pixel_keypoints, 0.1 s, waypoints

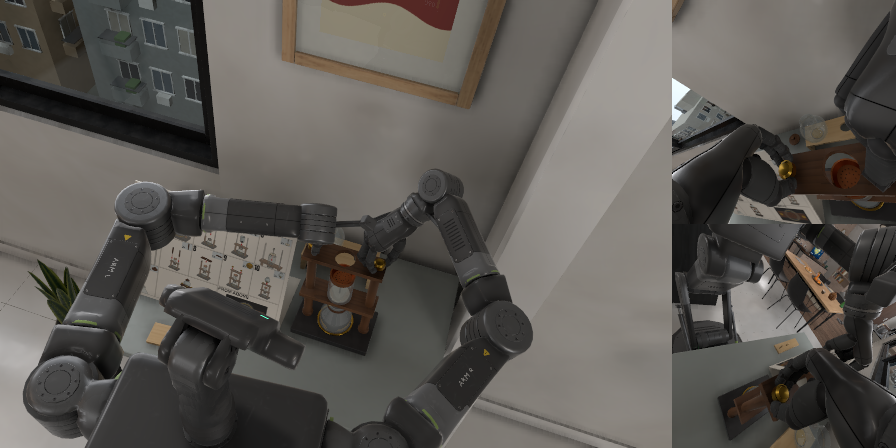R 94 85 1236, -9 64 77, -94 19 -27, 19, tips 15 29 125, 24 63 126, 6 63 126, -10 40 63, -21 39 57. L -48 43 1254, -8 64 77, 12 77 -63, 20, tips 14 -29 124, 24 -63 126, 6 -64 125, -10 -40 63, -21 -39 57. Base. Camera 2037, 9 -64 -76

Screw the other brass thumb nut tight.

R551505500548556498537558502t501512497i499496499m500495498r500500498l500500498 L481473500477534504478520497t502488497i499506498m500503499r500500498l501499498 B500500500
